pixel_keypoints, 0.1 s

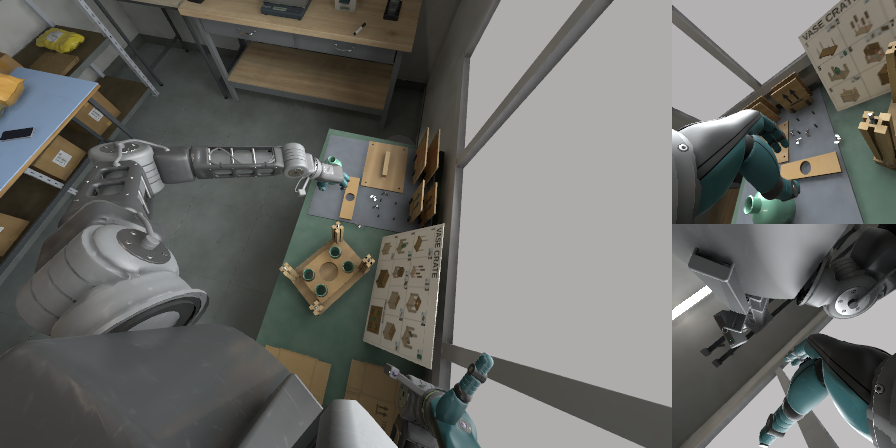R 181 207 249, 33 -83 -44, -31 35 -88, 96, tips 15 -12 123, 21 106 124, 4 106 125, -13 107 122. L -12 -132 805, -1 22 98, -99 16 -4, 52, tips 15 -13 124, 24 -80 126, 6 -80 125, -10 -40 66. Base. Head 45 69. Camera 943, 0 -36 -93

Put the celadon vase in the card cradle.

R603837499t500500500i500500500m500500500r500500500 L496396540485426531507421534t500500500i500500500m500500500r500500500 B500500500 E500500
